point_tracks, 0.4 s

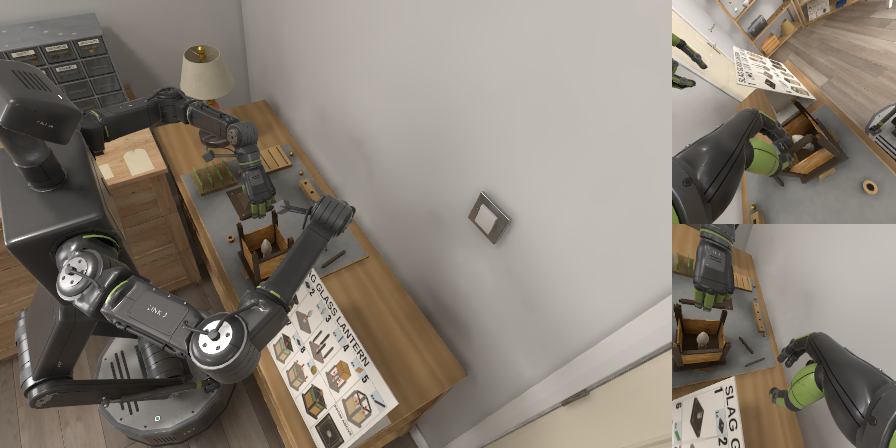R -21 20 986, -9 61 79, 18 -77 61, 41, tips 15 19 124, 24 75 126, 6 75 125, -10 41 66, -22 39 59. L -230 -35 1175, -9 63 77, -45 -72 53, 4, tips 15 -37 124, 23 -56 125, 7 -56 125, -10 -42 57, -21 -38 54. Base. Camera 1130, 8 -62 -78
0: (330.1, 198.8, 0.892)
1: (323.8, 241.5, 0.968)
2: (328.7, 221.8, 1.005)
3: (0.015, 0.019, 0.124)
4: (0.024, 0.075, 0.126)
5: (0.006, 0.075, 0.125)
6: (-0.010, 0.041, 0.066)
7: (-0.022, 0.039, 0.059)
10: (252.0, 181.3, 1.082)
11: (253.5, 207.8, 1.182)
12: (256.4, 213.8, 1.169)
13: (0.015, -0.037, 0.124)
14: (0.023, -0.056, 0.125)
15: (0.007, -0.056, 0.125)
16: (-0.010, -0.042, 0.057)
17: (-0.021, -0.038, 0.054)
base: (0.000, 0.000, 0.000)

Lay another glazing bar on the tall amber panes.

0: (330.1, 198.7, 0.892)
1: (323.7, 241.6, 0.968)
2: (328.7, 221.7, 1.005)
3: (0.014, 0.019, 0.124)
7: (-0.021, 0.039, 0.058)
10: (250.0, 184.6, 1.090)
11: (253.6, 210.9, 1.189)
12: (256.0, 215.8, 1.178)
13: (0.018, -0.061, 0.114)
14: (0.021, -0.045, 0.120)
15: (0.006, -0.044, 0.120)
17: (-0.020, -0.039, 0.054)
